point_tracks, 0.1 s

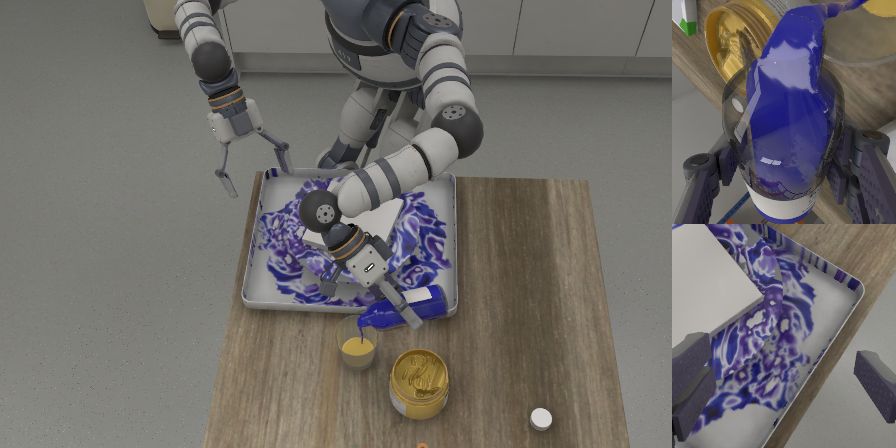R -141 -81 1358, 33 88 34, -86 43 -26, 100. L 117 149 1225, 62 73 29, -22 -19 96, 54. Camera 1194, -6 -60 -80
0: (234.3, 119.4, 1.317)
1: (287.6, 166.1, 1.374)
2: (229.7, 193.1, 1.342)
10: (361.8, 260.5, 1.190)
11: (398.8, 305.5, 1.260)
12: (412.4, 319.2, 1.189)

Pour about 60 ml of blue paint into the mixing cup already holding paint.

0: (234.3, 119.2, 1.317)
1: (287.6, 166.0, 1.374)
2: (229.7, 193.0, 1.342)
10: (361.9, 259.9, 1.190)
11: (399.1, 305.5, 1.258)
12: (412.0, 318.4, 1.191)
